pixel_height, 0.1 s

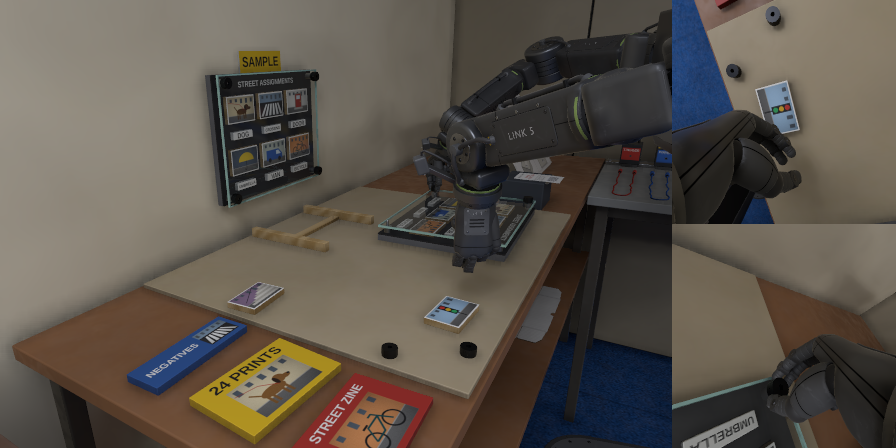R 260 336 1278, -1 100 -1, -15 1 99, 15, tips 12 26 104, 20 53 106, 5 54 105, -9 35 47, -18 35 43. L 192 294 721, 12 61 79, 4 -79 61, 14, tips 13 -26 104, 20 -52 105, 6 -53 106, -8 -34 55, -18 -33 50. Base. Camera 394, -1 32 95, 100 2 0

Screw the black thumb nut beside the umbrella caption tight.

R435184061502491499501t499499500i500501500m500502500r501499501l500499500 L460249100t500500500i500500500m500500500r500500500l500500500 B500500500
